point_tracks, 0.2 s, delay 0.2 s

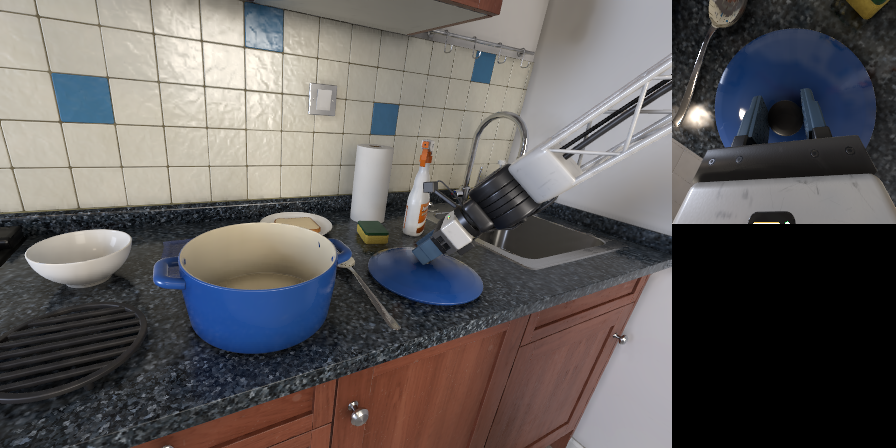R 190 57 688, -65 57 50, 40 -29 87, 40. Camera 338, 8 -93 -35
0: (471.2, 217.1, 0.629)
1: (420.7, 254.7, 0.662)
2: (425.3, 244.5, 0.714)

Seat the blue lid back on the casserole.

0: (474.0, 204.1, 0.619)
1: (424.2, 239.6, 0.669)
2: (425.7, 236.4, 0.687)
